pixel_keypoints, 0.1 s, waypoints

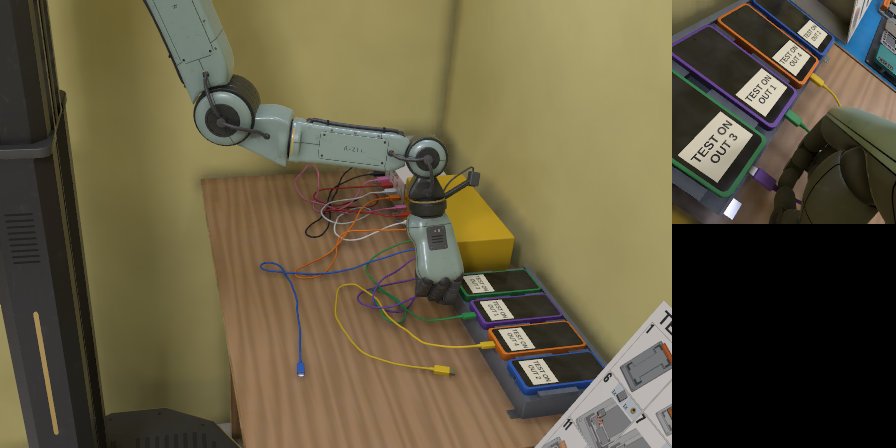R 179 125 1412, -8 66 75, 22 74 -63, 0, tips 22 48 130, 25 63 131, 8 54 76, -13 52 68. Base. Camera 830, 5 -87 -49

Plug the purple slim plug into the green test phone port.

R612537501598594501601607501t504521486i504481487m500500500r500500500 B500500500
